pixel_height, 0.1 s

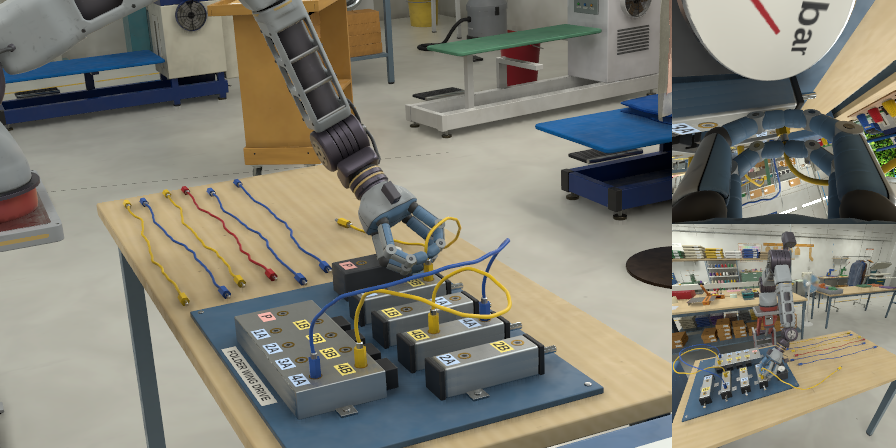R 99 596 1565, 49 70 -53, 84 -20 51, 0, tips 18 -4 131, 18 5 131, -18 8 129, -18 -7 129. Base. Camera 661, -2 31 95, 100 7 0

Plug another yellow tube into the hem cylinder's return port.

R426268059501500501500t500524477i500465463m500465467r500535467 B500500500
